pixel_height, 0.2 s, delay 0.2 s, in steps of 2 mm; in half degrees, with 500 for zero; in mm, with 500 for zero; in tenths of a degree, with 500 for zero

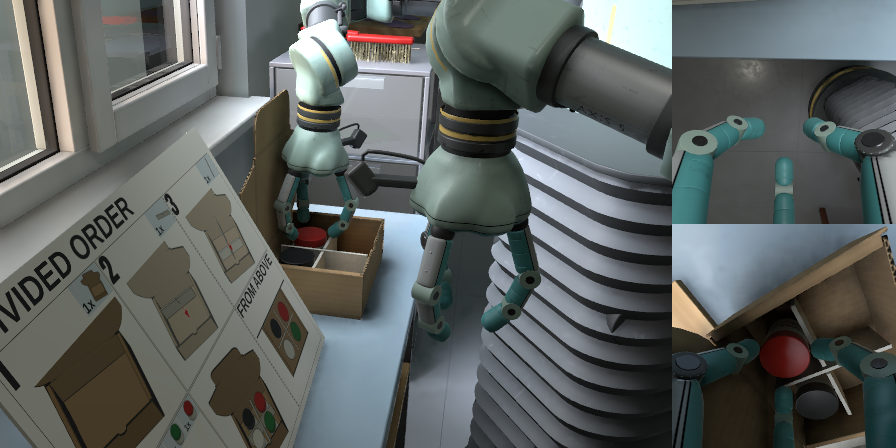R -30 408 915, -7 100 2, 30 4 -95, 52, tips 0 -33 147, 31 18 146, -29 17 147. L 112 309 512, 0 100 0, -32 0 95, 40, tips 0 28 147, 24 -14 147, -24 -14 147. Base. Camera 1199, 1 41 91, 100 -2 0

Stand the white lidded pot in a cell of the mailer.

R333191411500493499519t500490500i508504500m492505500 L458310445500500500501t500500500i500500500m500500500 B500500500
